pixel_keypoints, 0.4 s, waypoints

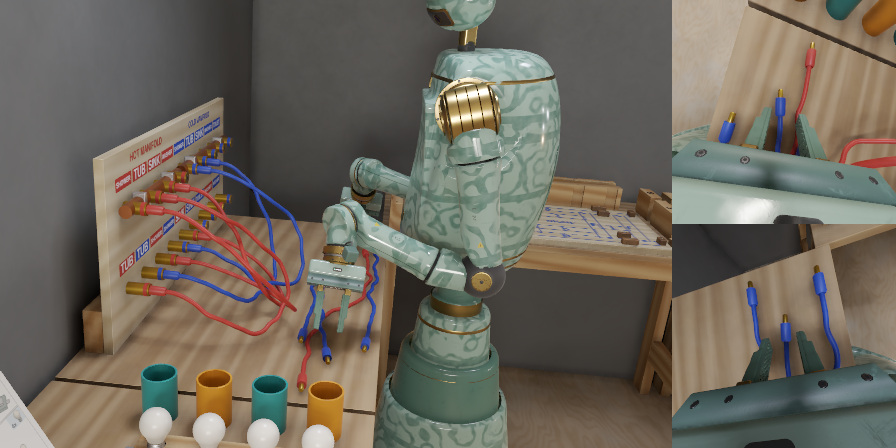R 57 0 1896, -12 64 76, 98 19 -1, 35. L -14 197 1290, -16 97 -20, -99 -16 0, 35. Base. Camera 1460, 6 -95 -32

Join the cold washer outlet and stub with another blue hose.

R520474517507515516526517515 L495593500476682500504685499 B500500500
